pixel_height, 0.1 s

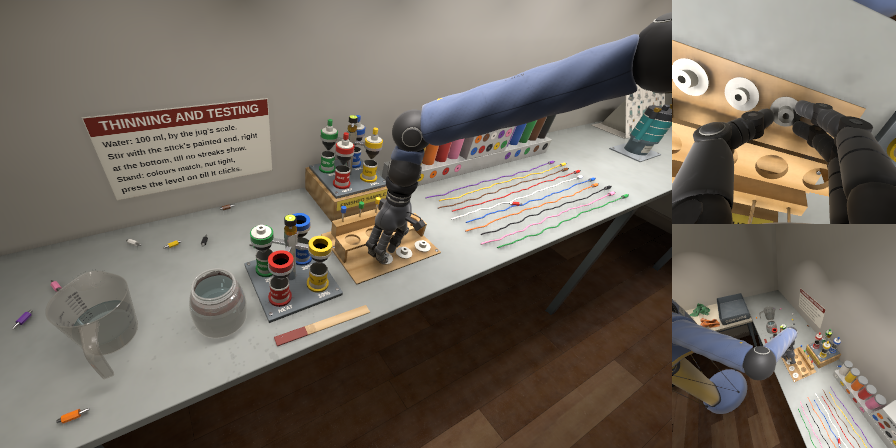R 188 652 687, 1 100 1, -73 1 -68, 25, tips 0 -24 176, 15 24 178, -15 23 178. Base. Camera 695, 4 63 77, 100 -7 0

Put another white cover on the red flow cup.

R385251038500500500501t500501500i500500500m500500500 B500500500
